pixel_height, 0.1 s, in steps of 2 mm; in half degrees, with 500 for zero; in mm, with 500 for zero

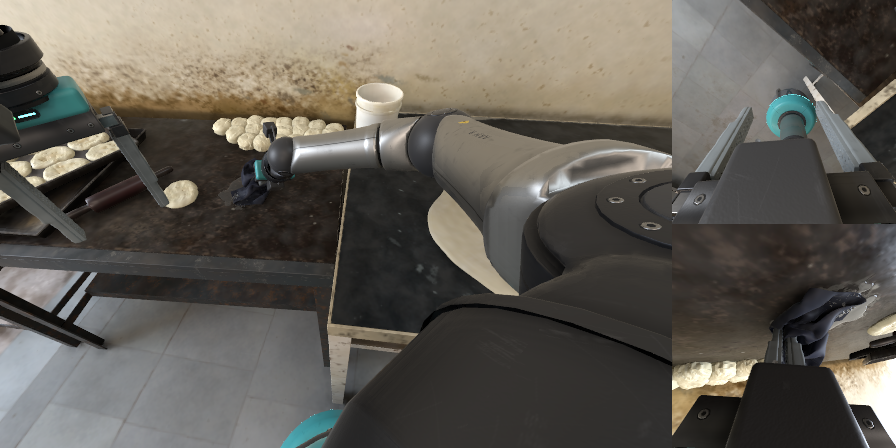R -186 460 541, -42 73 55, -90 -26 -35, 4. L -257 232 217, 0 100 0, 78 0 62, 80. Camera 1258, 0 76 65, 100 0 0

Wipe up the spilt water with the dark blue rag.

R264181398500500499496 L118211513
